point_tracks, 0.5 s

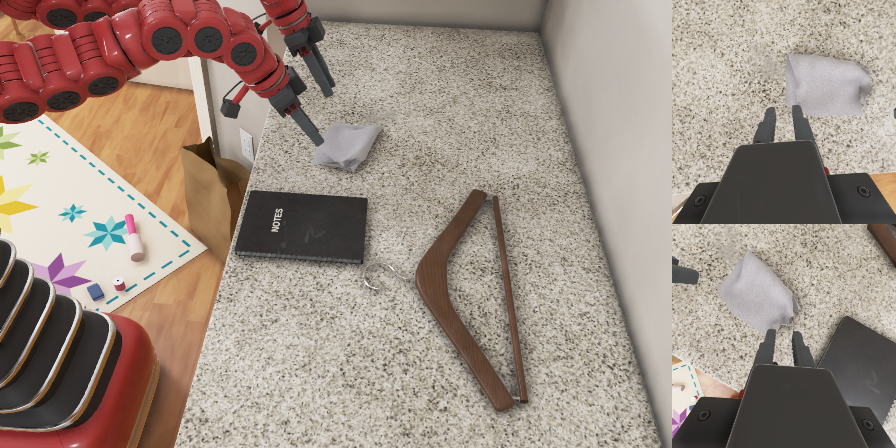R -39 -161 1116, 46 50 73, 34 66 -66, 21. L -15 -271 1229, 42 68 59, -12 69 -71, 21. Camera 757, 1 -71 -70
0: (277.5, 89.1, 1.028)
1: (309.6, 126.7, 1.130)
2: (316.9, 139.5, 1.103)
10: (299.3, 32.5, 1.158)
11: (325.8, 90.9, 1.215)
12: (328.5, 79.8, 1.243)

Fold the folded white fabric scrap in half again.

0: (276.7, 87.9, 1.036)
1: (308.1, 124.9, 1.139)
2: (315.7, 137.5, 1.112)
10: (299.4, 32.6, 1.156)
11: (325.9, 91.0, 1.213)
12: (328.6, 79.9, 1.242)
